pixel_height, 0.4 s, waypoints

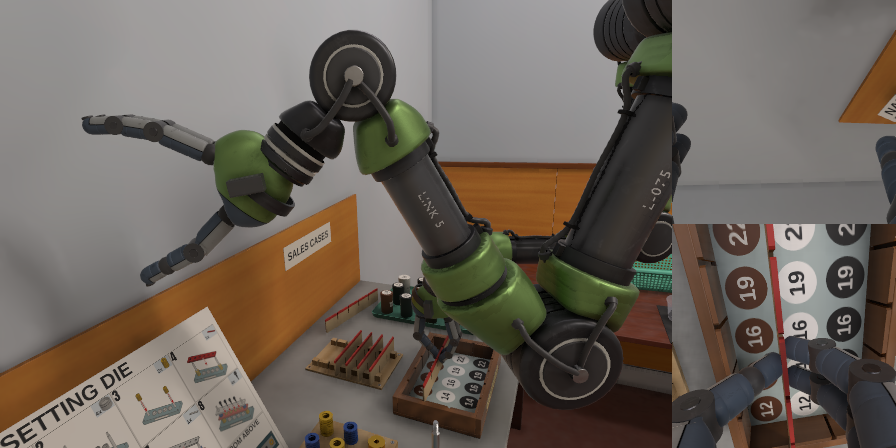R 187 528 818, 11 99 -4, 88 -11 -46, 0, tips 0 -8 145, 12 7 146, -12 7 146. L -198 84 409, -99 13 -3, 13 99 0, 126, tips 0 75 145, 12 -74 147, -12 -74 147. Base. Camera 604, -2 28 96, 100 6 0

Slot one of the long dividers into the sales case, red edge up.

R439353073499500500500t500514493i500488495m500488495 L131201520 B500500500
